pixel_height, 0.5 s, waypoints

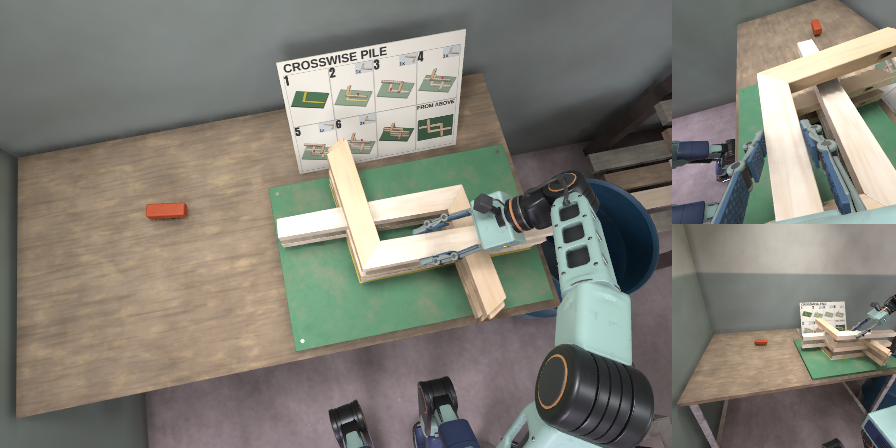R 174 887 216, -73 68 -12, -18 -1 98, 50. Base. Camera 1061, -2 96 28, 100 2 0

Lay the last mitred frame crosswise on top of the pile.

R426245156499499498490 B500500500
